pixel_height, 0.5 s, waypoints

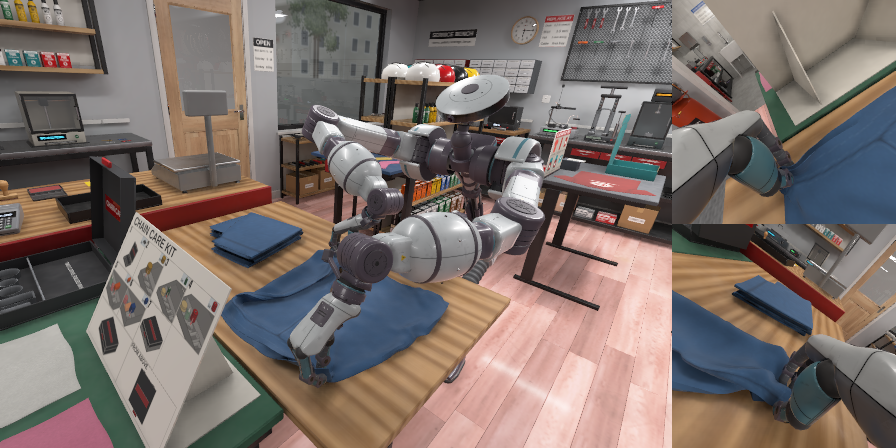R 56 550 1011, -1 100 0, -78 -1 63, 27, tips 22 36 153, 30 86 154, 6 80 154. L -16 535 507, 6 100 6, 70 -9 71, 0, tips 22 -45 154, 32 -63 155, 5 -58 154. Base. Camera 572, 2 39 92, 100 -5 0

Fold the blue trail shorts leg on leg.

R344257018500500499489t500507500i500501500m500491500 L314370037t503468487i497520491m502507496 B500500500
